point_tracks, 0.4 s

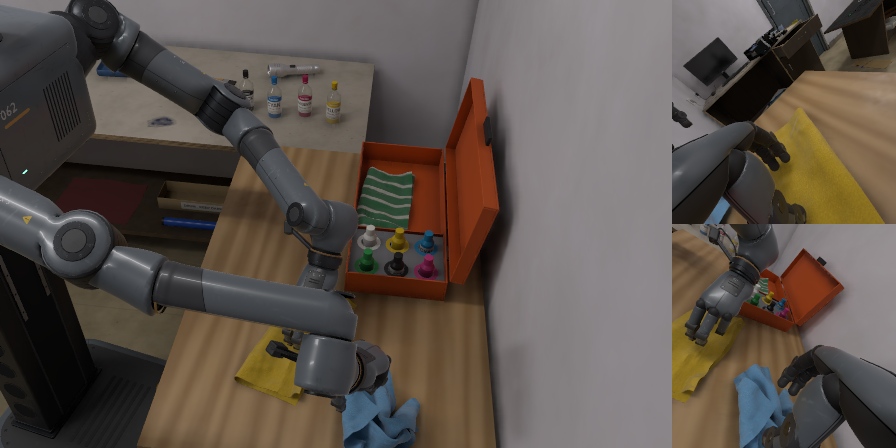R 28 263 1032, -4 73 68, 61 -52 60, 51, tips 17 13 124, 27 80 125, 6 80 125, -13 40 67. L -64 199 1248, -5 75 65, 34 -60 72, 54, tips 17 -12 123, 27 -82 125, 6 -82 125, -13 -40 66. Base. Camera 1027, 4 -74 -67
0: (357.6, 342.4, 0.950)
1: (339.5, 403.6, 1.011)
2: (365.7, 373.5, 1.053)
3: (0.017, 0.013, 0.124)
4: (0.027, 0.080, 0.125)
5: (0.006, 0.080, 0.125)
6: (-0.013, 0.040, 0.067)
10: (302.7, 283.2, 1.169)
11: (308.6, 313.0, 1.275)
12: (294.2, 340.5, 1.221)
13: (0.017, -0.012, 0.123)
14: (0.027, -0.082, 0.125)
15: (0.006, -0.082, 0.125)
16: (-0.013, -0.040, 0.066)
base: (0.000, 0.000, 0.000)

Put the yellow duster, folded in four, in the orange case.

0: (357.6, 342.8, 0.950)
1: (339.4, 403.9, 1.011)
2: (365.6, 373.8, 1.053)
4: (0.026, 0.080, 0.125)
5: (0.006, 0.081, 0.124)
6: (-0.013, 0.041, 0.066)
10: (298.7, 288.2, 1.171)
11: (306.6, 317.7, 1.275)
12: (289.3, 344.5, 1.224)
13: (0.017, -0.011, 0.123)
14: (0.026, -0.082, 0.125)
16: (-0.013, -0.039, 0.067)
